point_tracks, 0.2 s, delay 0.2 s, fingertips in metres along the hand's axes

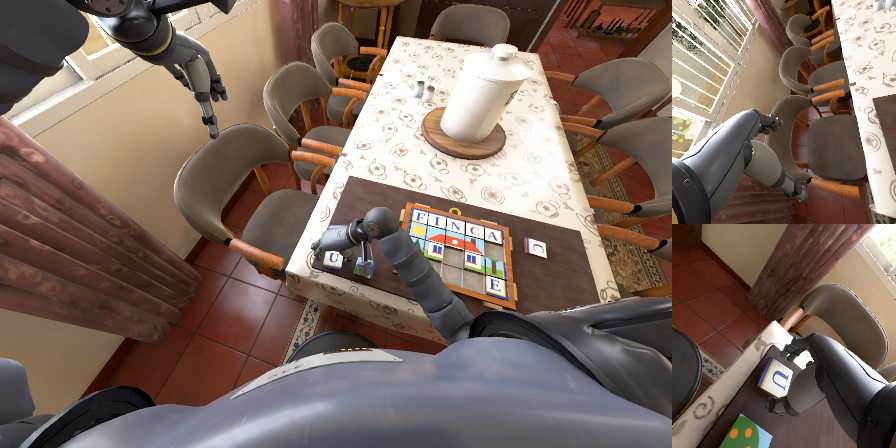R -8 99 662, 0 54 84, -98 -15 10, 67, tips 15 6 124, 24 88 126, 6 88 125, -10 40 66, -21 39 60. L -216 -203 404, 0 54 84, 18 83 -53, 96, tips 15 12 123, 21 -106 124, 4 -106 125, -13 -107 122, -28 -104 102. Base. Camera 653, 0 -54 -84
0: (332.0, 236.9, 0.561)
1: (346.9, 259.0, 0.658)
2: (317.9, 254.0, 0.667)
3 thumb: (0.015, 0.006, 0.124)
4 index: (0.024, 0.088, 0.126)
5 middle: (0.006, 0.088, 0.125)
6 ring: (-0.010, 0.040, 0.066)
7 little: (-0.021, 0.039, 0.060)
10: (175.7, 25.1, 0.303)
11: (212.0, 129.9, 0.374)
12: (218.7, 93.4, 0.435)
13 thumb: (0.015, 0.012, 0.123)
14 index: (0.021, -0.106, 0.124)
15 middle: (0.004, -0.106, 0.125)
16 ring: (-0.013, -0.107, 0.122)
17 little: (-0.028, -0.104, 0.102)
base: (0.000, 0.000, 0.000)

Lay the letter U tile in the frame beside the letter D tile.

0: (332.2, 238.6, 0.571)
1: (344.4, 259.7, 0.669)
2: (320.7, 255.6, 0.676)
3 thumb: (0.015, 0.014, 0.124)
4 index: (0.023, 0.081, 0.126)
5 middle: (0.006, 0.080, 0.125)
6 ring: (-0.010, 0.040, 0.065)
7 little: (-0.021, 0.039, 0.059)
10: (175.9, 25.1, 0.303)
11: (212.1, 129.9, 0.374)
12: (218.8, 93.4, 0.435)
